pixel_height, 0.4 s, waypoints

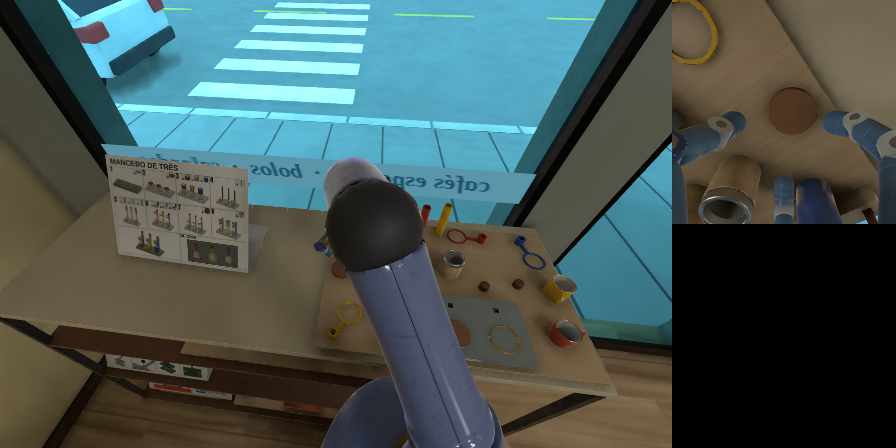R 26 615 480, 1 100 -1, -29 1 96, 71, tips 0 -43 146, 38 22 146, -37 22 146. Base. Camera 698, 0 72 70, 100 0 0

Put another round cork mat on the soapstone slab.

R341261046501500500501t500501500i499499500m500500500 B500500500
